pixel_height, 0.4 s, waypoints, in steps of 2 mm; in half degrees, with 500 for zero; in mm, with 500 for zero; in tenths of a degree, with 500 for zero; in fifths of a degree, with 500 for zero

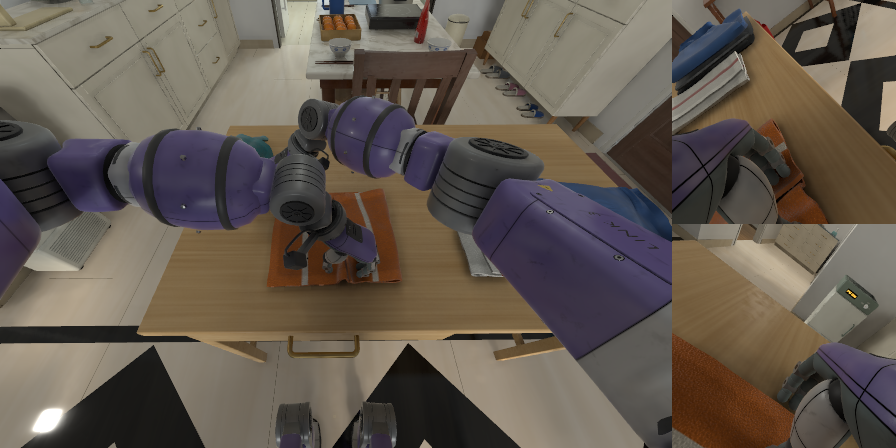R -126 439 393, 1 100 1, -100 1 -2, 47, tips 15 16 125, 21 78 125, 4 78 126, -13 78 122. L 18 429 196, -20 98 0, -98 -20 -3, 48, tips 14 -16 125, 21 -79 125, 5 -79 125, -13 -78 121. Base. Head 0 54. Camera 1215, 0 81 58, 100 0 0

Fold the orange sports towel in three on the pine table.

R285198387500500500501t501500500i500500500m500500500r500500500 L339266399500500501498t500500500i500501500m500502501r500500500 B500500500
